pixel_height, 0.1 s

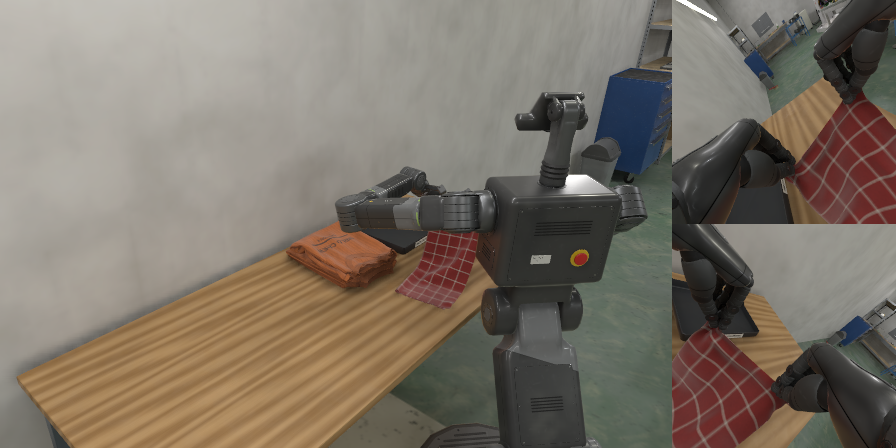R 511 778 1658, -3 98 20, 6 -20 98, 0, tips 14 48 123, 24 48 125, 3 51 126, -13 47 121, -28 49 109. L 373 779 1717, 16 98 12, -67 20 -72, 0, tips 16 -43 125, 23 -53 126, 4 -50 126, -13 -47 121, -28 -49 109. Base. Camera 992, 1 43 90, 100 -2 0

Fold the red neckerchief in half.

R478221214500500500501t503514494i497489496m501493496r500501500l500500500 L436214212t501479492i497515494m501506497r500500500l500500500 B500500500
